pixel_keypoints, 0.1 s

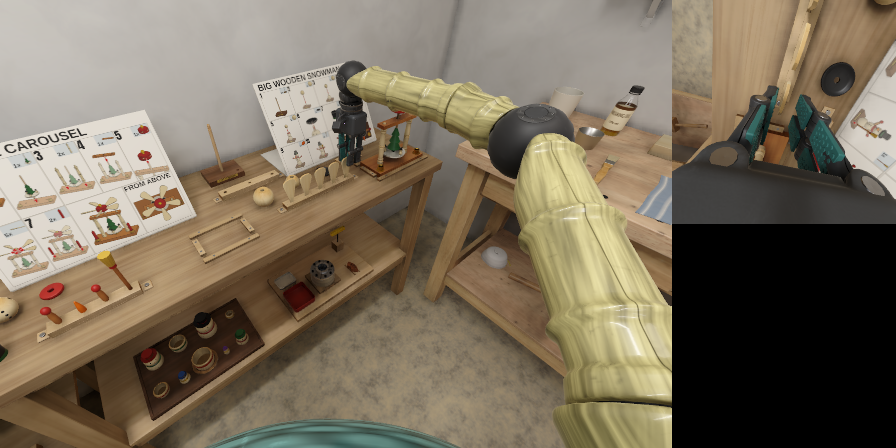R 43 -215 946, 0 73 69, -63 -54 57, 26. Base. Head 3 43. Camera 1392, 0 -73 -68

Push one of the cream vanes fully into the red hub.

R514343500514400508511396493 B500500500
